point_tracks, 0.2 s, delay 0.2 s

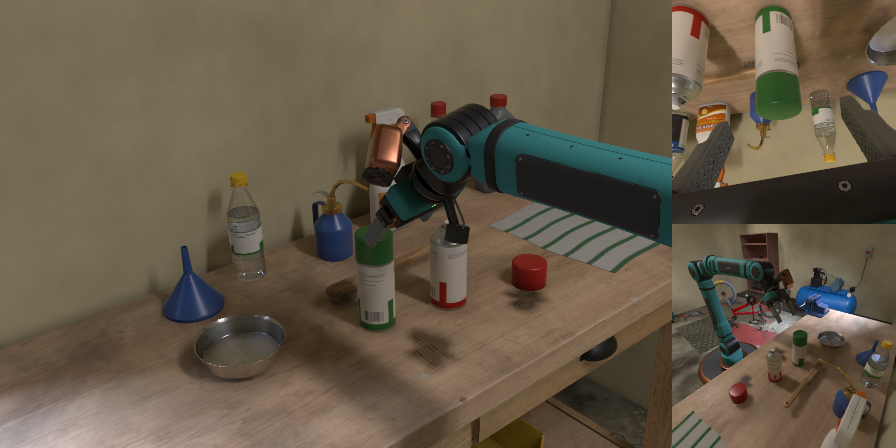R 95 2 1114, -29 46 84, -80 37 -48, 96. Camera 707, -6 -90 -43
0: (428.9, 184.3, 1.013)
1: (425.9, 210.8, 1.141)
2: (368.0, 238.9, 1.086)

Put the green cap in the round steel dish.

0: (434.4, 192.9, 1.029)
1: (427.7, 212.6, 1.159)
2: (372.1, 240.2, 1.107)
